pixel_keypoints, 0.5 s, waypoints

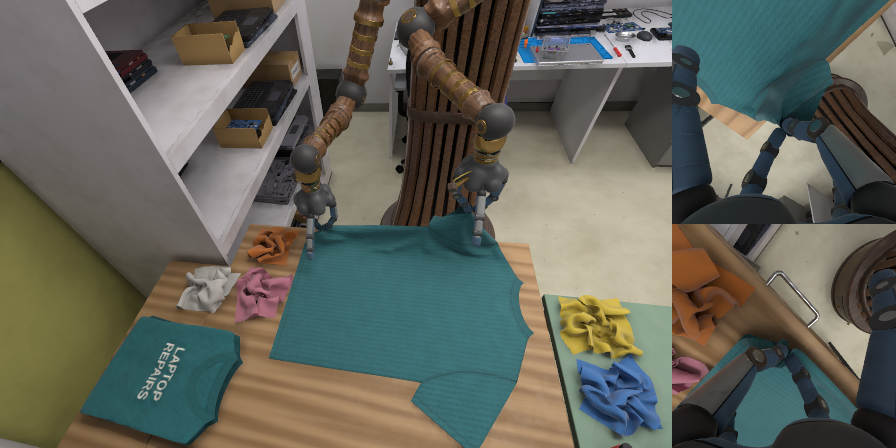R -54 5 1150, 11 66 74, 98 7 -21, 1, tips 0 -5 180, 136 0 165, 0 16 179, -136 0 165. L 398 -49 988, 12 66 74, -98 -7 21, 1, tips 0 10 179, 136 0 165, 0 -10 179, -136 0 165. Base. Camera 1699, -11 -66 -74

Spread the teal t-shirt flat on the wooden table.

R476469489480505489483506491t500504498i500500500m501496498r500500500 L643442472634488473638489475t500497498i499500501m500505498r499500500
